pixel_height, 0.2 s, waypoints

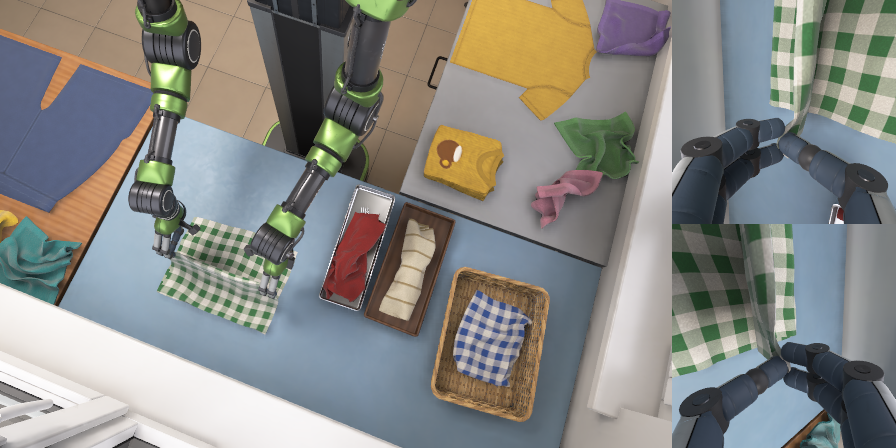R -435 1150 200, -23 77 -59, -28 -63 -72, 0, tips 0 -6 142, 12 6 144, -12 6 144. L -161 1150 98, -22 78 -59, 28 63 73, 0, tips 0 5 142, 12 -8 144, -12 -7 144. Base. Camera 1268, 1 97 23, 100 -1 0

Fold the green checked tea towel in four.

R173245103514500495500t500512494i500490496m500490496 L273281102514500495500t500488494i500511495m500509496 B500500500
